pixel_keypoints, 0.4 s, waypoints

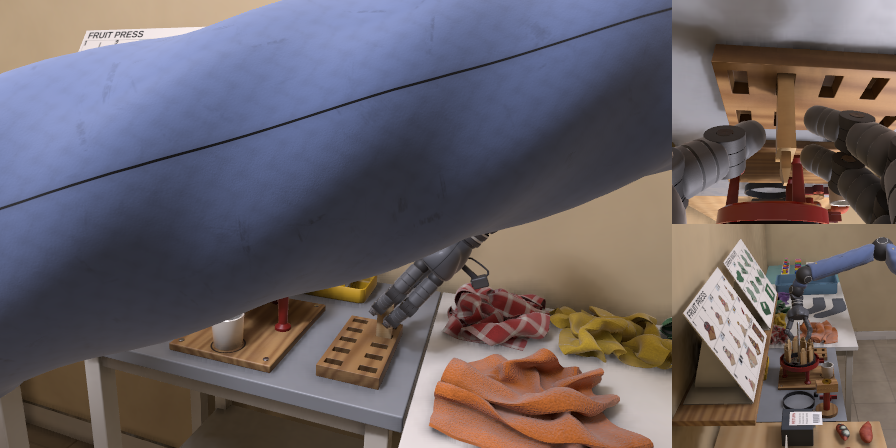R 91 144 770, -63 70 33, -30 18 -94, 25, tips 0 -25 177, 15 23 178, -15 23 178. Base. Camera 395, 3 -97 -24

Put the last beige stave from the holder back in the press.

R600552499554616493550627507t500507500i500495500m500493500 B500500500
